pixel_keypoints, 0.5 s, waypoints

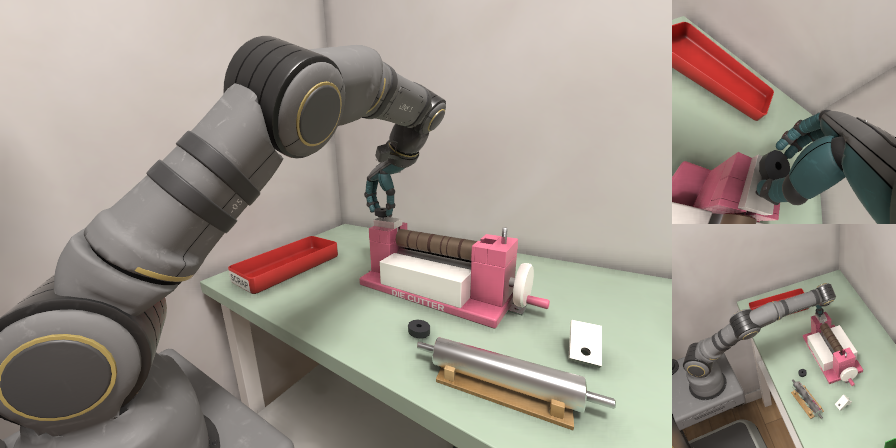R 96 -32 663, 8 96 28, -48 -21 85, 39, tips 13 13 105, 18 64 105, 3 65 105. Base. Camera 313, -8 -96 -28

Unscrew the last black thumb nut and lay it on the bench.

R542391500540483495547471505t500498500i500502500m501503500 B500500500
